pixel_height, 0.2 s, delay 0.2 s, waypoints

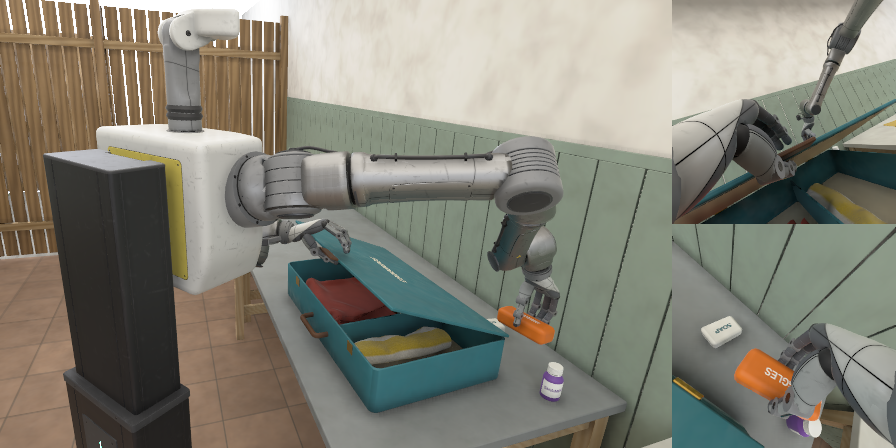R 511 548 985, -20 98 -7, 85 21 48, 48, tips 12 10 134, 25 74 136, 7 75 136, -11 75 132. L 29 427 1078, 74 61 -27, -65 76 -5, 26, tips 15 -30 134, 25 -72 135, 7 -72 135, -11 -72 132. Base. Camera 685, 1 30 95, 100 -5 0

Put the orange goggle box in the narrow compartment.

R526317144500500500485t501523498i499488497m500492497r500496500 L339253259500500501499t500499500i501501500m500500500r500500500 B500500500
